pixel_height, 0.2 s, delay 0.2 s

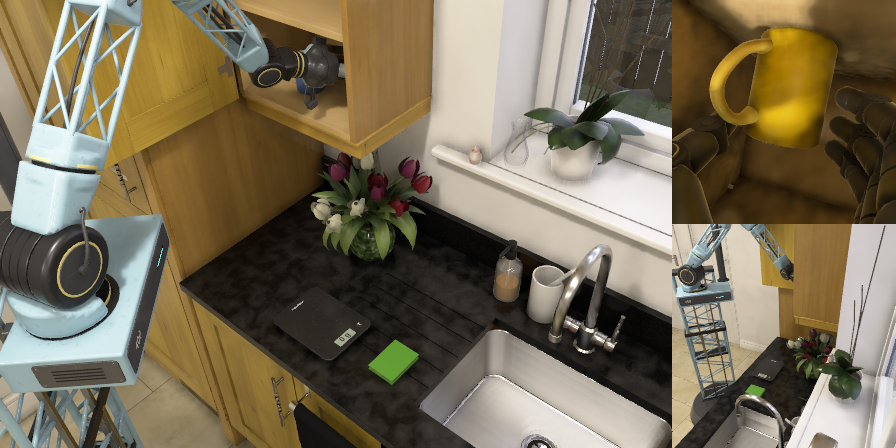R 8 735 1474, 79 36 50, -58 14 80, 92, tips 0 -59 176, 30 57 178, 0 56 178, -30 56 178. Camera 1314, -5 64 77, 100 8 0

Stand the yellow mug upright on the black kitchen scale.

R365067572500500500501t500499500i500499500m500499500r500499500
